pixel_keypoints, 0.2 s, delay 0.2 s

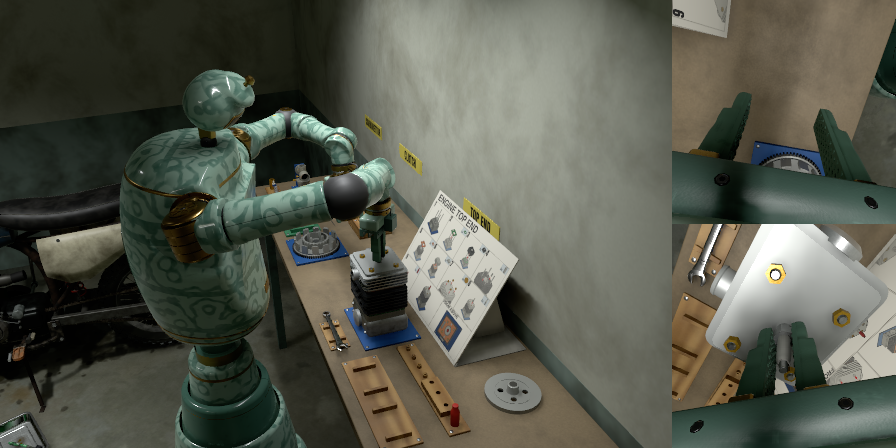R 107 76 1538, 6 90 43, 47 -41 78, 15. L 39 -22 1758, 12 96 26, -96 18 -20, 56. Base. Camera 976, -6 -89 -45

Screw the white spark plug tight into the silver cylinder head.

R540480499537546508547543492 L508426500 B500500500
